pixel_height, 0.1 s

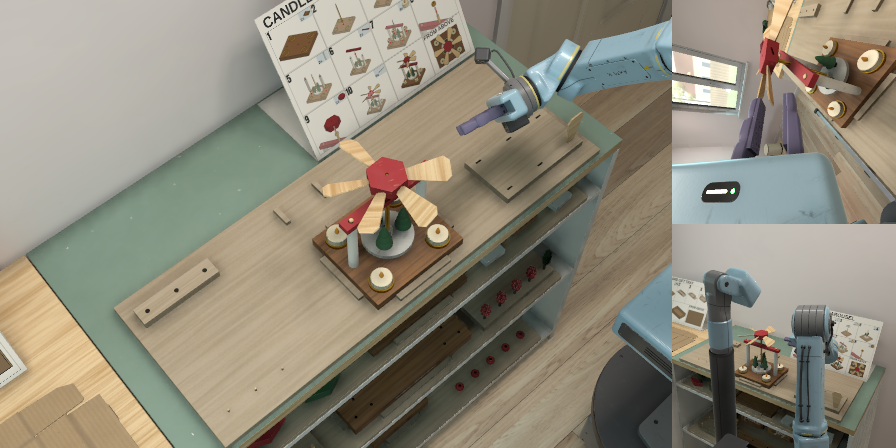R 158 1170 936, -89 21 -41, -9 79 60, 22. Base. Camera 1400, -4 84 54, 100 5 0

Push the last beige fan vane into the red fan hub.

R482123218521482485500
